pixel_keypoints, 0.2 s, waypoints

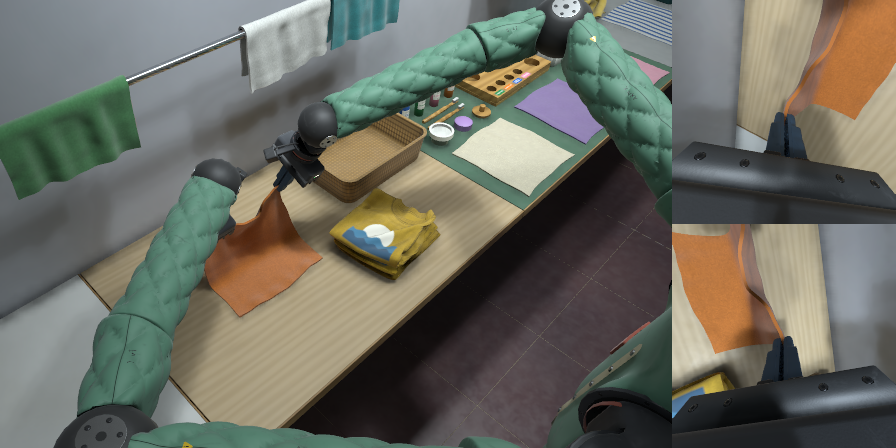R -123 -89 1279, -44 50 74, -64 -76 13, 2. L -273 18 1172, -31 42 85, 64 76 -14, 3. Base. Camera 1027, 2 -70 -71

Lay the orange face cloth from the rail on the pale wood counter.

R459393516442446515437439515 L370476517365518516360509515 B500500500
